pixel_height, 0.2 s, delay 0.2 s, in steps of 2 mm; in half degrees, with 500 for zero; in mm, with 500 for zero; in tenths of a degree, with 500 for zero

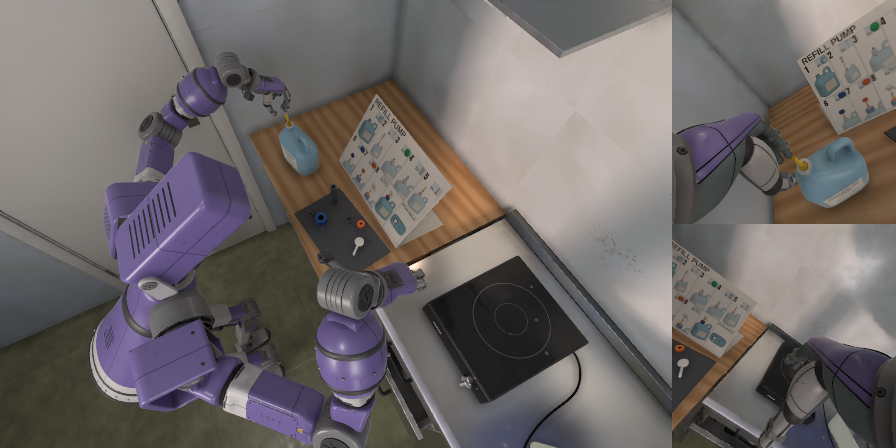R 78 713 216, 0 100 0, 88 0 47, 96, tips 15 -12 123, 21 106 124, 4 106 125, -13 107 122. L -224 824 859, 0 100 0, -81 0 -59, 20, tips 15 -29 124, 24 -64 125, 6 -64 125, -10 -40 66. Base. Camera 1870, -4 88 46, 100 5 0

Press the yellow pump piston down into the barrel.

L278109521500500500501t500500500i500500500m500500500r500500500 B500500500
